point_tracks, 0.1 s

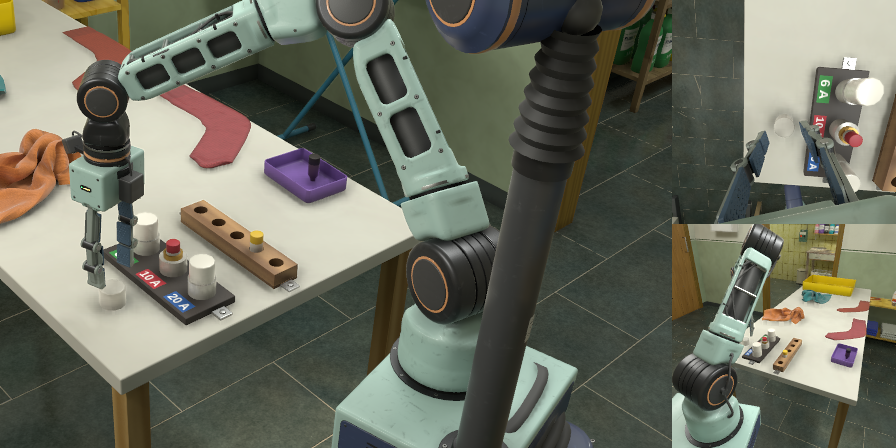R -335 58 1399, -10 84 54, 44 -44 78, 56. Base. Camera 897, 8 -84 -53
0: (107.6, 193.2, 1.335)
1: (93.7, 274.5, 1.370)
2: (125.7, 250.2, 1.429)
base: (0.000, 0.000, 0.000)

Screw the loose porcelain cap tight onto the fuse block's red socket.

0: (107.9, 200.4, 1.341)
1: (94.1, 281.1, 1.376)
2: (126.0, 256.7, 1.435)
